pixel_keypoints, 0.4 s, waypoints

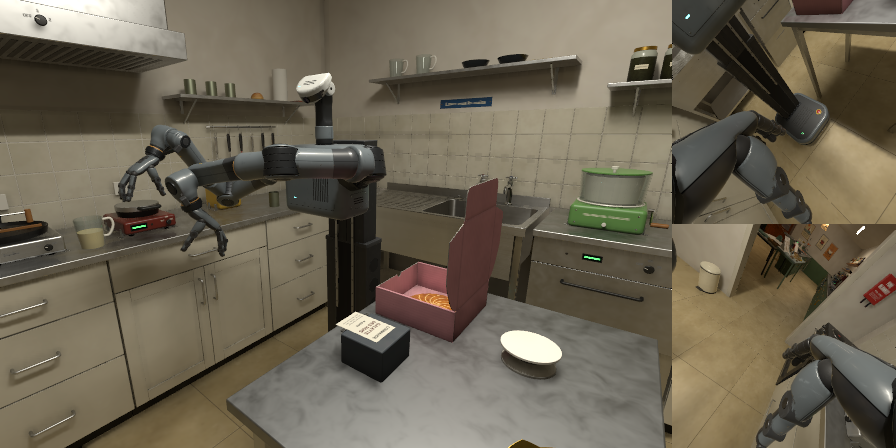R -655 -100 1196, 1 97 26, -63 21 -75, 96, tips 17 -13 122, 29 106 123, 6 107 125, -18 107 121. L -426 83 1124, -24 97 8, -81 -15 -57, 96, tips 17 13 122, 29 -105 124, 6 -108 125, -18 -107 121. Base. Camera 512, -1 -97 -26

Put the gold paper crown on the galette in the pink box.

R305402501 L377482501350533501387539501t500500500i500498500m500500500r500500500 B608512634
